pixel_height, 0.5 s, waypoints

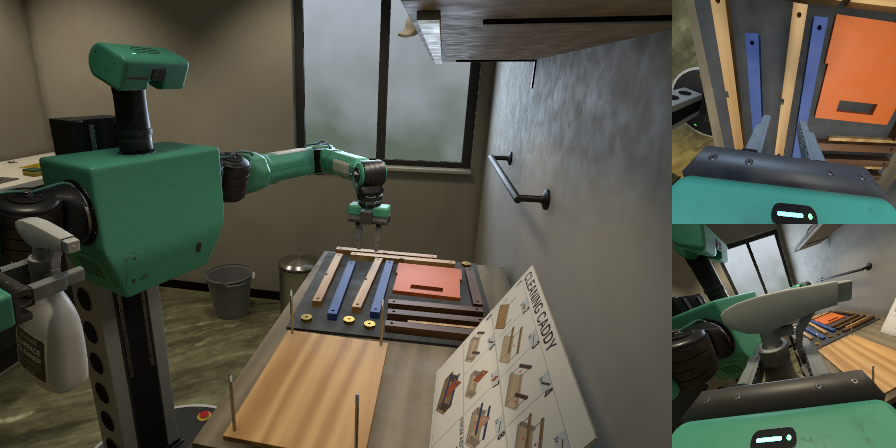R -398 262 587, 46 1 89, 88 15 -45, 51. L 94 448 1171, 0 100 0, 95 0 -31, 40. Base. Camera 581, 0 31 95, 100 0 0

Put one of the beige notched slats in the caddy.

R053272314501498502495 L367256101500495500500 B500500500
